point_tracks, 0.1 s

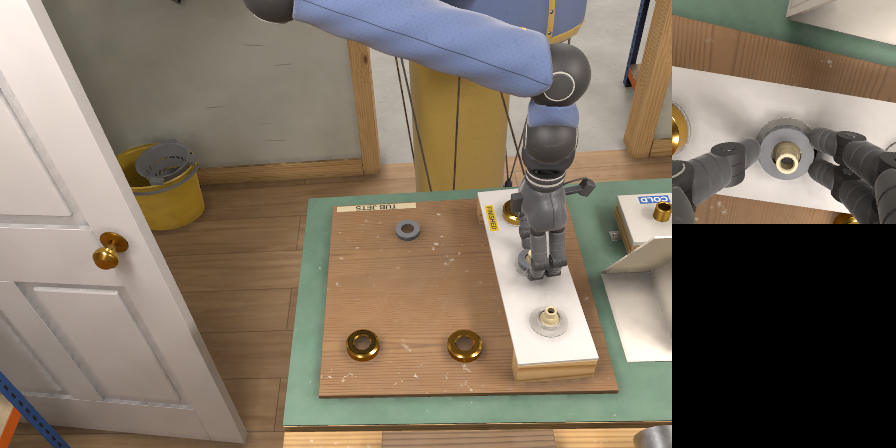R 350 53 1155, 13 69 72, 11 71 -70, 41, tips 0 -32 177, 15 31 178, -15 33 178. Base. Camera 1880, -13 -69 -71
0: (539.8, 204.9, 1.069)
1: (527.8, 240.3, 1.177)
2: (538.9, 266.0, 1.134)
3: (0.000, -0.032, 0.177)
4: (0.015, 0.031, 0.178)
5: (-0.015, 0.033, 0.178)
base: (0.000, 0.000, 0.000)

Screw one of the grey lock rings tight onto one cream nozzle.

0: (540.0, 205.2, 1.070)
1: (528.8, 243.5, 1.172)
2: (537.7, 263.1, 1.139)
3: (0.000, -0.027, 0.176)
4: (0.015, 0.028, 0.177)
5: (-0.015, 0.029, 0.177)
